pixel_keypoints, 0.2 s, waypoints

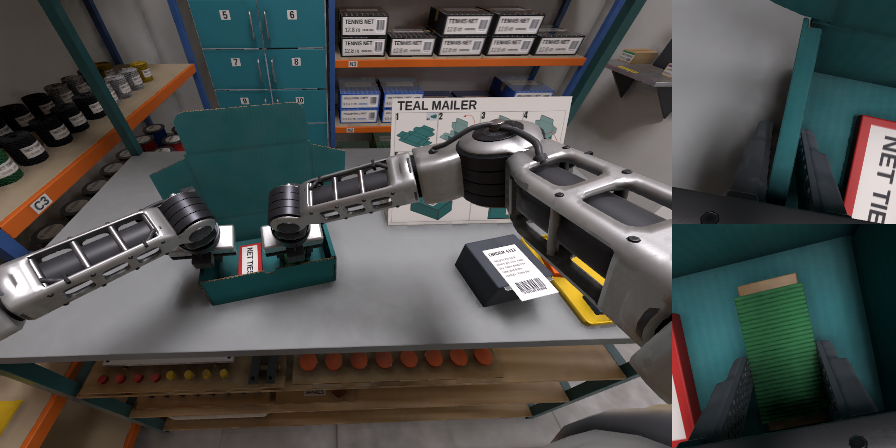R -92 66 610, -9 43 90, 97 -17 17, 49. L -269 72 589, -24 39 89, 96 -5 28, 18. Base. Head -15 45. Camera 500, 0 -71 -71

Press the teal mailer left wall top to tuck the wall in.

R455511502445547503471540500 L369528523386553517371556519 B500500500
